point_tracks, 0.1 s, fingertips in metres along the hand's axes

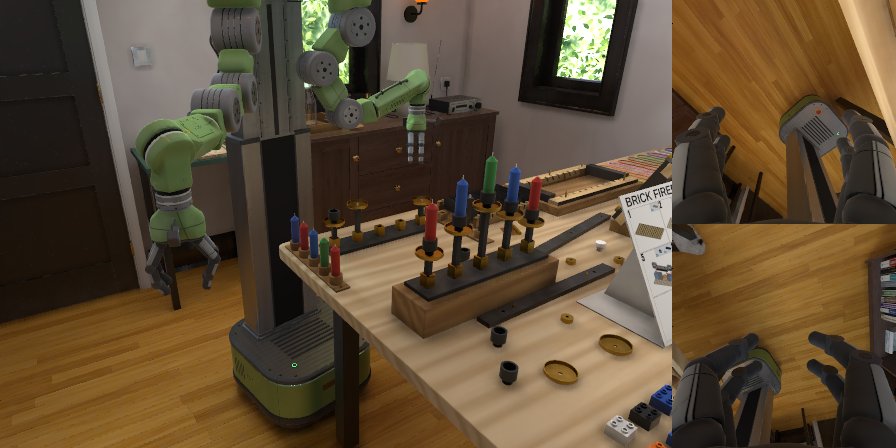R -278 105 898, 1 92 40, -97 11 -22, 55, tips 18 -35 146, 18 35 147, -18 36 147, -18 -35 147. L 289 -256 1774, 1 92 40, -10 40 -91, 126, tips 18 74 147, 18 -74 147, -18 -74 147, -18 74 147. Base. Camera 599, -2 -92 -40
0: (176.5, 220.3, 0.850)
1: (206.3, 277.0, 0.906)
2: (164.7, 282.3, 0.890)
3 thumb: (0.018, -0.035, 0.146)
4 index: (0.018, 0.035, 0.147)
5 middle: (-0.018, 0.036, 0.147)
6 ring: (-0.018, -0.035, 0.147)
10: (415.4, 120.5, 1.727)
11: (414.7, 158.7, 1.708)
12: (412.8, 148.2, 1.841)
13 thumb: (0.018, 0.074, 0.147)
14 index: (0.018, -0.074, 0.147)
15 middle: (-0.018, -0.074, 0.147)
16 ring: (-0.018, 0.074, 0.147)
base: (0.000, 0.000, 0.000)

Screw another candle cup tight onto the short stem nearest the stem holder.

0: (176.1, 220.4, 0.850)
1: (205.9, 277.1, 0.906)
2: (164.4, 282.4, 0.890)
3 thumb: (0.018, -0.036, 0.146)
4 index: (0.018, 0.036, 0.147)
10: (415.2, 120.4, 1.727)
11: (414.5, 158.6, 1.708)
12: (412.6, 148.1, 1.841)
base: (-0.003, -0.020, 0.059)
